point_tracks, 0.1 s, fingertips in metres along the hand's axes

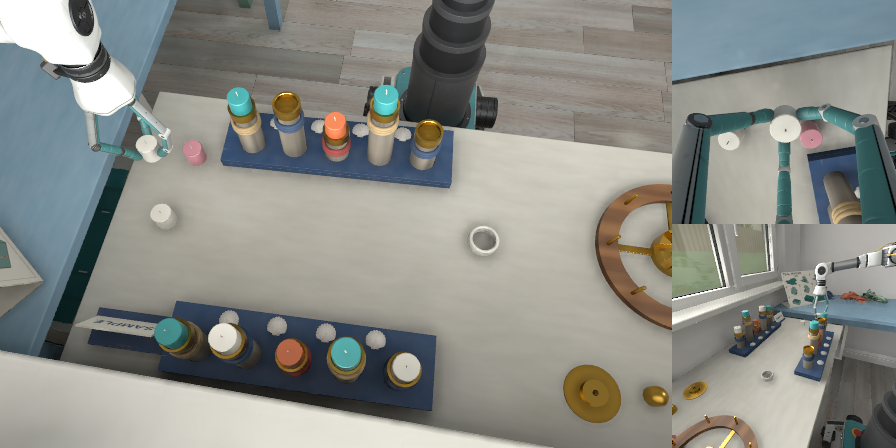R -323 -131 822, 2 39 92, 76 -61 24, 29, tips 0 -19 198, 19 11 199, -19 11 199. Base. Camera 779, -3 -38 -92
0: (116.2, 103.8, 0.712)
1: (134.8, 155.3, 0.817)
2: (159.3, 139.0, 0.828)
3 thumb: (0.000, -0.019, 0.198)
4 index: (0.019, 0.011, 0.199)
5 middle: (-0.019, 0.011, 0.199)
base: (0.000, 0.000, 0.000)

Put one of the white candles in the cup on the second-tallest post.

0: (119.1, 70.6, 0.653)
1: (142.4, 127.7, 0.759)
2: (161.7, 116.4, 0.767)
3 thumb: (0.000, 0.000, 0.192)
4 index: (-0.008, -0.004, 0.188)
5 middle: (0.008, -0.005, 0.188)
